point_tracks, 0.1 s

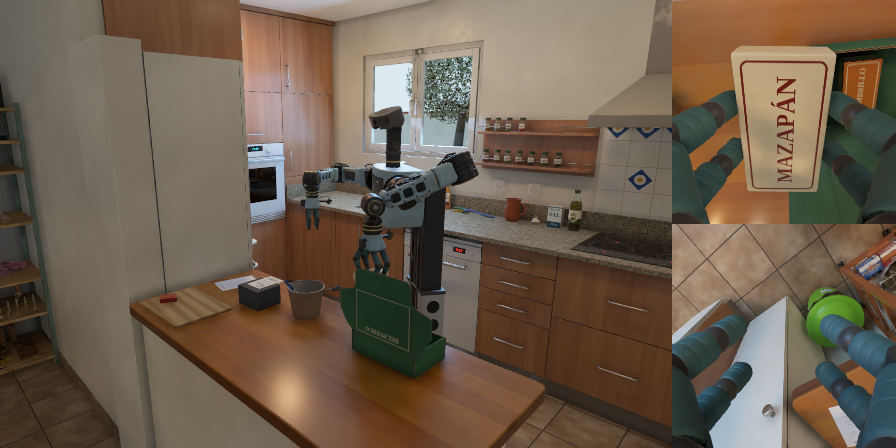R -110 5 2107, -1 97 25, 14 25 -96, 46, tips 18 -31 131, 19 31 131, -19 31 131, -19 -31 131. L 113 157 1438, 0 97 23, 63 18 -75, 49, tips 19 32 131, 19 -33 131, -19 -33 131, -19 32 131. Base. Camera 1627, -1 -97 -23
0: (311.3, 198.8, 2.078)
1: (310.8, 222.4, 2.139)
2: (312.1, 225.9, 2.076)
3: (0.018, -0.031, 0.131)
4: (0.019, 0.031, 0.131)
5: (-0.019, 0.031, 0.131)
6: (-0.019, -0.031, 0.131)
10: (371.1, 236.0, 1.410)
11: (378.1, 275.4, 1.412)
12: (363.0, 269.6, 1.464)
13: (0.019, 0.032, 0.131)
14: (0.019, -0.033, 0.131)
15: (-0.019, -0.033, 0.131)
16: (-0.019, 0.032, 0.131)
base: (0.000, 0.000, 0.000)

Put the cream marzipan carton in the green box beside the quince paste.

0: (311.2, 198.9, 2.079)
1: (310.7, 222.4, 2.140)
2: (312.0, 225.9, 2.077)
3: (0.018, -0.031, 0.132)
4: (0.019, 0.030, 0.131)
5: (-0.019, 0.030, 0.131)
10: (370.8, 235.6, 1.411)
11: (376.2, 274.3, 1.419)
12: (364.4, 269.9, 1.459)
13: (0.019, 0.023, 0.129)
14: (0.019, -0.018, 0.128)
15: (-0.019, -0.018, 0.128)
16: (-0.019, 0.017, 0.128)
base: (-0.018, -0.004, 0.069)
